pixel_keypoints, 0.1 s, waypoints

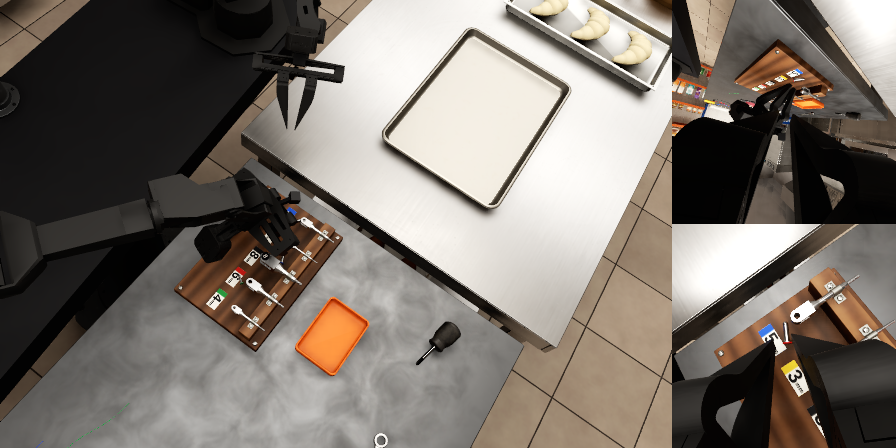R -87 -8 954, 30 13 95, 56 78 -28, 17. L -74 -171 935, -14 98 13, 99 13 9, 12. Camera 909, 13 -42 -90

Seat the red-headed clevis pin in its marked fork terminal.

R420481511442482511456510510 L464239499464349499446345500
